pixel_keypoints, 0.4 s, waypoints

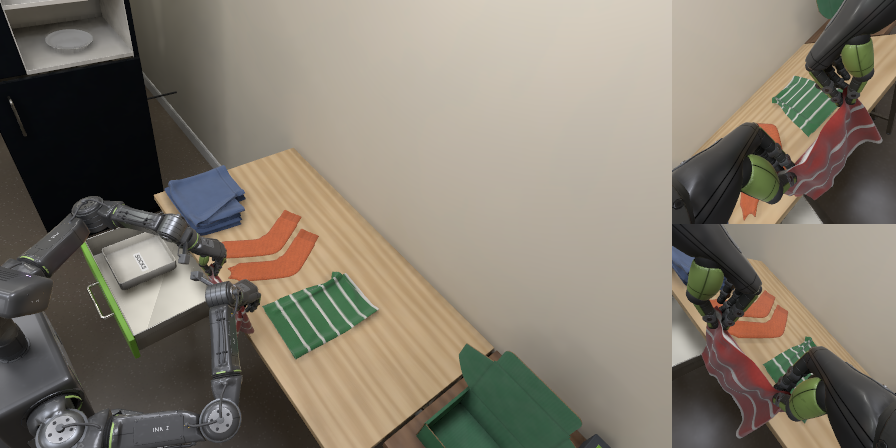R -288 243 1380, -19 65 73, 52 -57 64, 0, tips 15 37 124, 21 51 126, 6 53 126, -12 47 122, -28 49 109. L -381 150 1450, -11 73 68, -94 15 -32, 0, tips 16 -32 124, 21 -46 124, 3 -45 124, -13 -47 121, -28 -49 109. Base. Camera 2217, 14 -68 -72

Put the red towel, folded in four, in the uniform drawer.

R406585500403621502405617498t505539479i498476488m499488494r500501500l501500500 L377530500t504463482i497520489m502509495r500499501l500500500 B502498516
